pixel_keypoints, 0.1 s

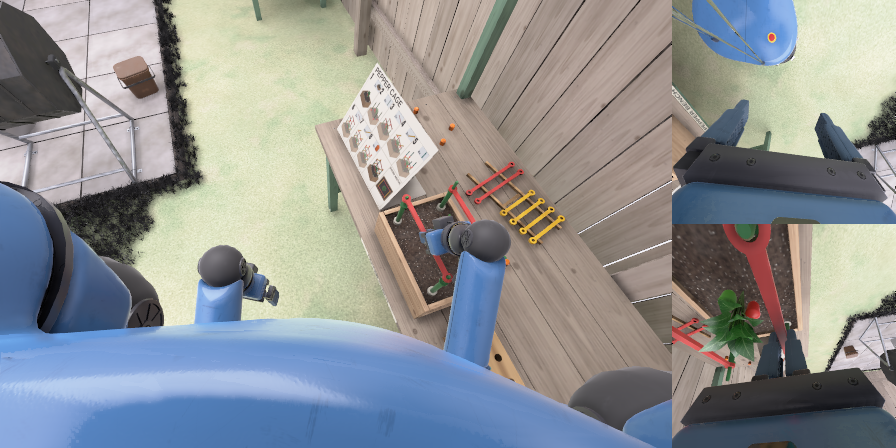R 229 31 736, -15 0 99, -95 29 -14, 11. L -198 173 716, 0 44 90, -98 -17 9, 94. Base. Camera 1618, 0 -44 -90

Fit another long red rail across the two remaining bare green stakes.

R614524519592518515585522517 B500500500
